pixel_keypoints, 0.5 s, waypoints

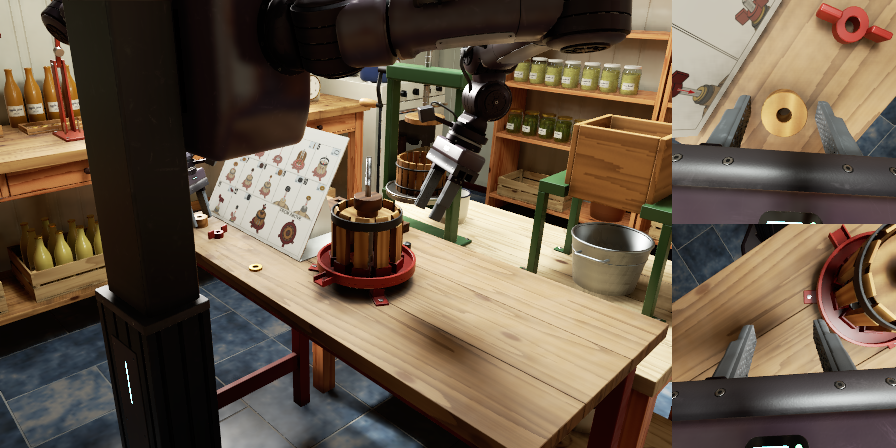R 166 -29 1005, -43 87 24, -25 -37 90, 55. L -356 -15 1477, 24 93 29, -31 36 -88, 62. Base. Camera 564, 1 -93 -38

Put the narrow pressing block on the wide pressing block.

R624383500600485500583464500 L349426500360495512368487488 B500500500
